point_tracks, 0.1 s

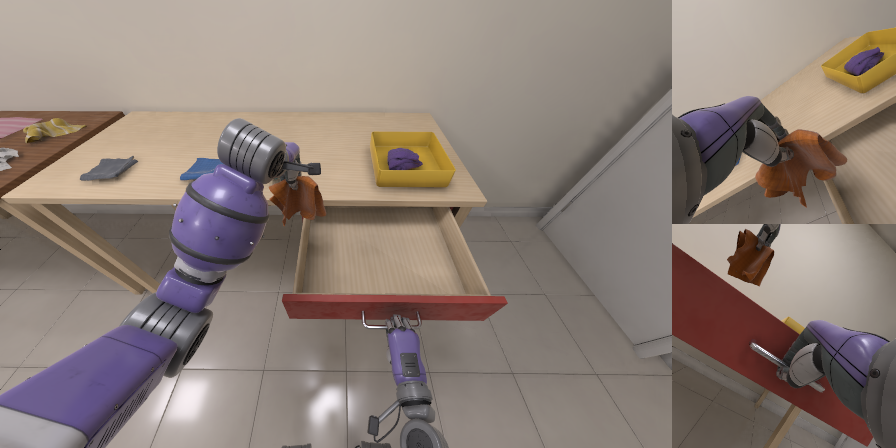R 132 257 561, 0 -6 100, -1 -100 -6, 0, tips 15 45 122, 17 53 124, 4 51 123, -12 52 122. L -98 -100 531, 1 47 88, 0 88 -47, 3, tips 15 -38 124, 21 -55 126, 4 -55 125, -13 -50 122. Base. Head 0 48. Camera 1291, 0 -67 -74
0: (402.4, 357.1, 0.441)
1: (387.9, 329.5, 0.561)
2: (387.9, 321.7, 0.560)
3: (0.015, 0.045, 0.122)
4: (0.017, 0.053, 0.124)
5: (0.004, 0.051, 0.123)
6: (-0.012, 0.052, 0.122)
10: (283.3, 140.7, 0.425)
11: (293.4, 184.7, 0.526)
12: (294.3, 177.0, 0.536)
13: (0.015, -0.038, 0.124)
14: (0.021, -0.055, 0.126)
15: (0.004, -0.055, 0.125)
16: (-0.013, -0.050, 0.122)
base: (0.000, 0.000, 0.000)
head: (0.002, 0.837)

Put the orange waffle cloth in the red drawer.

0: (403.7, 364.0, 0.431)
1: (388.8, 334.5, 0.552)
2: (388.9, 326.6, 0.551)
3: (0.019, 0.070, 0.109)
4: (0.019, 0.037, 0.117)
5: (0.005, 0.047, 0.121)
6: (-0.012, 0.047, 0.120)
10: (283.1, 140.6, 0.424)
11: (293.4, 184.4, 0.525)
12: (294.2, 177.4, 0.535)
13: (0.015, -0.040, 0.124)
14: (0.021, -0.054, 0.125)
16: (-0.012, -0.050, 0.121)
